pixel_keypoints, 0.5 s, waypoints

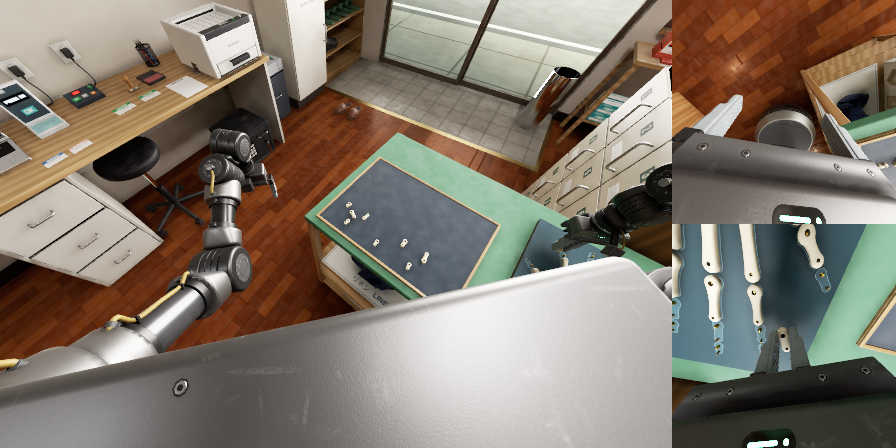R 661 67 658, 0 51 86, -97 -20 11, 15. L -263 -90 740, 0 51 86, 98 -17 10, 110. Base. Camera 661, 0 -51 -86

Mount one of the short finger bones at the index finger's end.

R775509517736540514729537515 L407419500
